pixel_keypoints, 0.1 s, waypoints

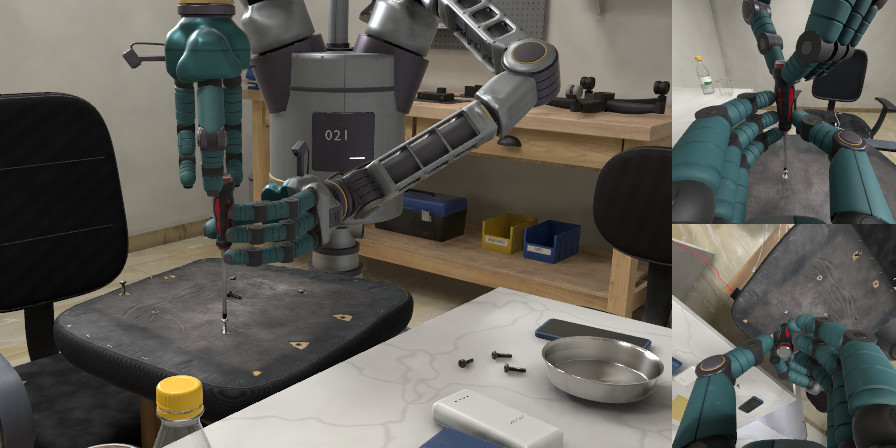R -191 -78 1243, 0 97 24, -17 -23 96, 36, tips 0 -33 232, 37 31 234, 0 31 235, -37 31 234. L -167 11 1280, -60 19 -77, -80 -16 58, 18, tips 0 26 232, 37 -26 234, 0 -21 235, -37 -14 234. Camera 461, 1 -97 -25

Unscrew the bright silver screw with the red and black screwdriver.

R374306500377428502375419498t500500500i500500500m500500500r500500500 L444488501389508497400511504t500496499i500503499m500502499r500503499
